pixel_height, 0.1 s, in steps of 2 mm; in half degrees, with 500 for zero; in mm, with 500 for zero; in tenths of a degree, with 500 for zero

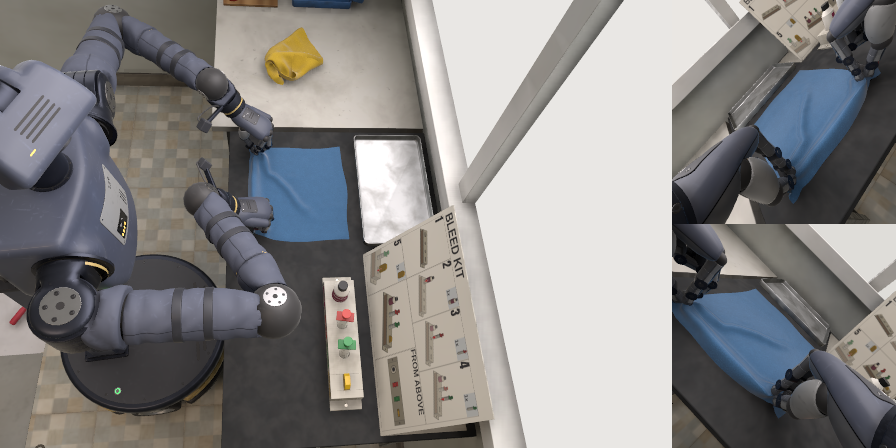R -69 1141 562, 5 100 1, 95 -5 29, 0, tips 16 39 126, 25 50 126, 6 49 125, -10 43 56, -22 42 51. L -82 1143 775, 5 100 -2, -96 5 29, 0, tips 17 -34 123, 21 -43 123, 7 -45 124, -10 -41 57, -22 -41 51. Base. Camera 1995, 10 89 44, 99 -11 0

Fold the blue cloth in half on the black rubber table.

R261217439500500500500t501522491i496491496m500491495r500500500l500500501 L261144439t500485495i499504498m498506497r499499499l501500500 B500500500
